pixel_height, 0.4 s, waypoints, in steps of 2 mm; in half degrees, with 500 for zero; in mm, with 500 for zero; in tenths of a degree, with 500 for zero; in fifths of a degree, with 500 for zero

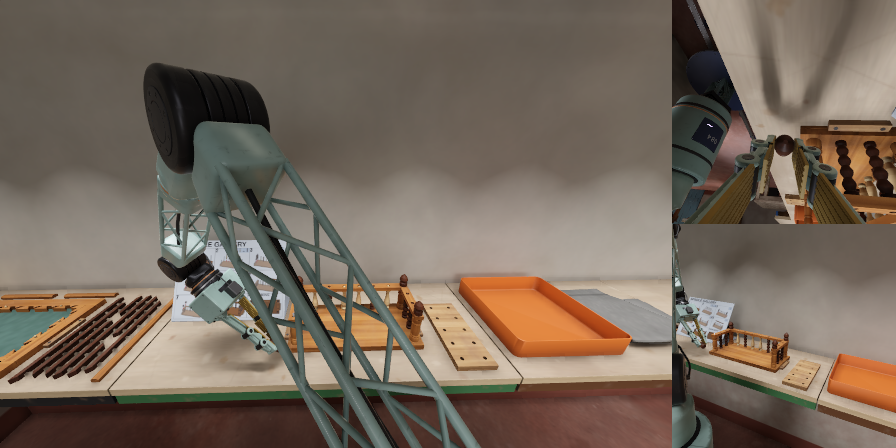R -194 555 509, 68 73 -11, 17 0 99, 27. Base. Head -21 20. Camera 1482, 0 34 94, 100 0 0

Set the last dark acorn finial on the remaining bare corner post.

R272322492503471549473 B500500500
